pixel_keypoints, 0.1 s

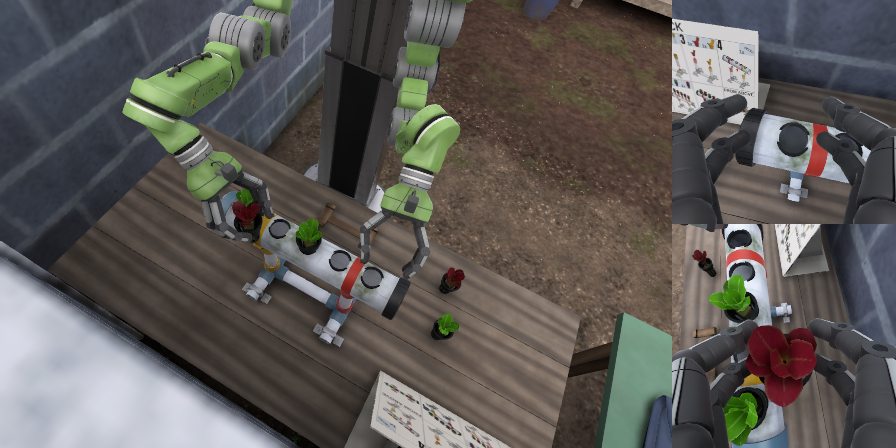R -158 -2 726, 48 71 51, -58 69 -42, 44, tips 19 -30 147, 18 30 147, -18 31 146, -18 -31 146. L 96 72 728, -30 94 16, -94 -32 9, 65, tips 18 41 146, 18 -41 146, -18 -40 146, -18 41 146. Base. Camera 1825, 8 -49 -87

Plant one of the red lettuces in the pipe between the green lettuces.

R395421512447472517425510511t500500500i500500500m500492499r500507498 L570466500527543500572567500t500501500i500499500m500500500r500500500 B500500500
